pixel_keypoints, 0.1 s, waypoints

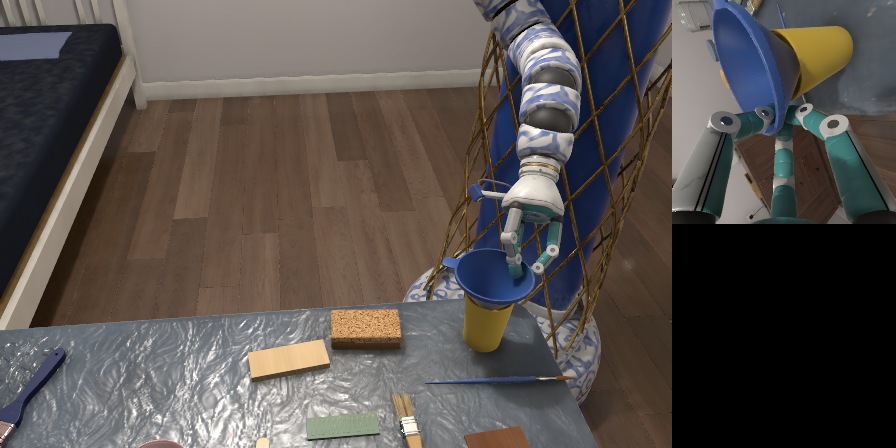R 279 72 909, -24 95 -21, 73 32 60, 0, tips 0 -10 146, 5 4 146, -6 3 146. Camera 732, 0 -80 -60

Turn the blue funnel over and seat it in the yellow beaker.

R696460501678568501686573501t500505498i495497497m506497497
